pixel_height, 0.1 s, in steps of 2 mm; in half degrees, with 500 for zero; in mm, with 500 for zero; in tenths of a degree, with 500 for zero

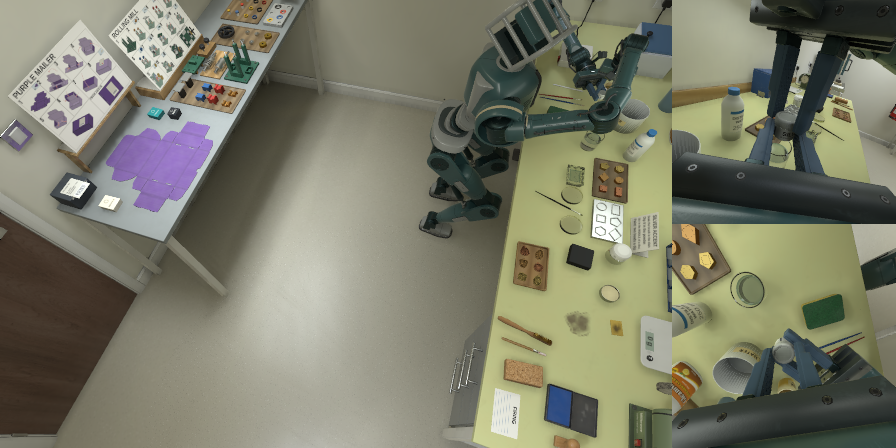R 934 1183 1159, 1 100 0, -85 1 53, 27. L 934 1209 1159, 12 6 -99, -99 0 -12, 24. Base. Camera 2184, -7 88 47, 100 8 0

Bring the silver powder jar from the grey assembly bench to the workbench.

R603090501499451501490 L599095488500500500476
